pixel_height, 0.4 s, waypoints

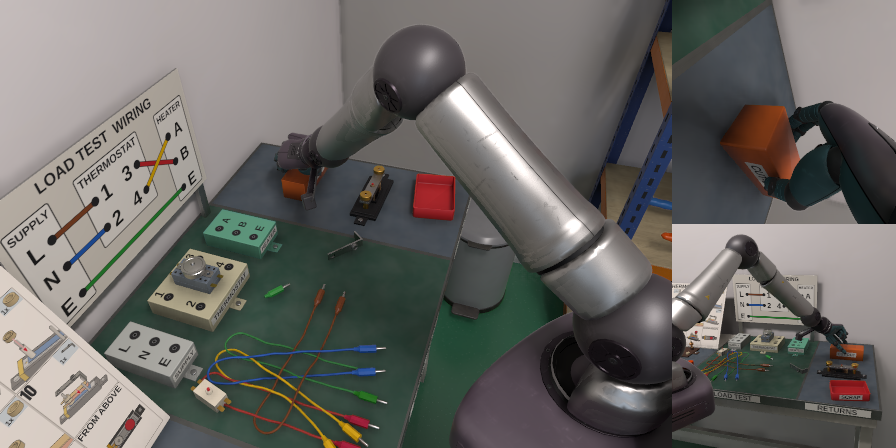R -93 652 902, 22 75 62, -94 -1 35, 48, tips 15 21 124, 24 84 125, 7 84 125, -10 43 56, -22 42 51. Camera 696, -3 67 74, 100 4 0

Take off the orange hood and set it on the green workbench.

R305169044500500500504t500497500i500503500m500503500r500500500l500500500
